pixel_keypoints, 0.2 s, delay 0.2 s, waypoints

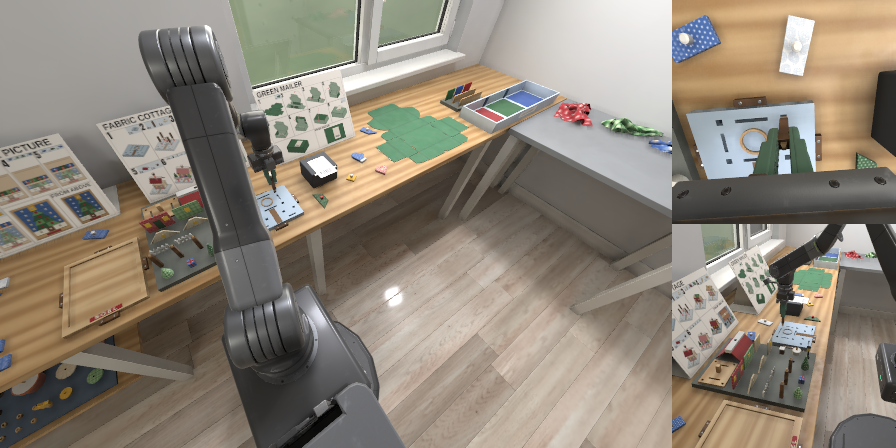R -245 -169 908, 0 60 80, 84 -43 33, 11. Base. Camera 706, 0 -60 -80

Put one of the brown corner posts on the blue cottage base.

R428395507434436508438432504 B500500499
